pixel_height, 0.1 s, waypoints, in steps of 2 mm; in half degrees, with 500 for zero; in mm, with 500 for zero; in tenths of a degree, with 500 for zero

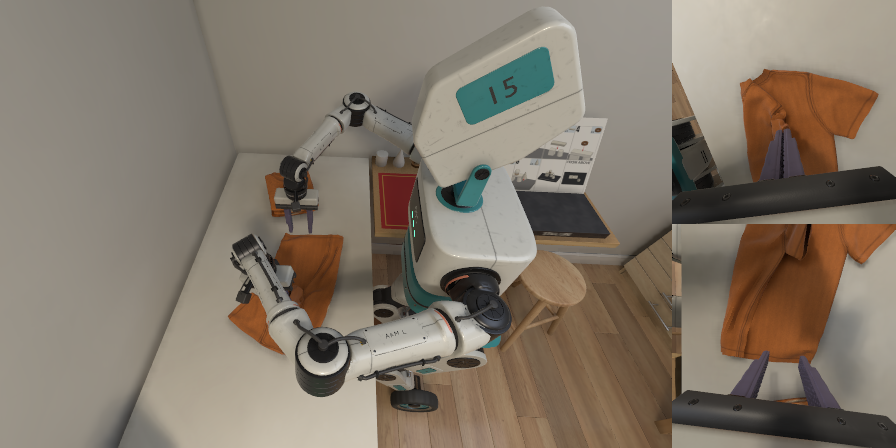R -108 813 662, 1 100 0, -100 1 5, 54. L -132 820 396, 21 98 0, -96 21 17, 2. Base. Camera 1675, 1 77 64, 100 -1 0

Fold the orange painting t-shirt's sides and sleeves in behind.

R300227430 L286296453499501500498 B500500500
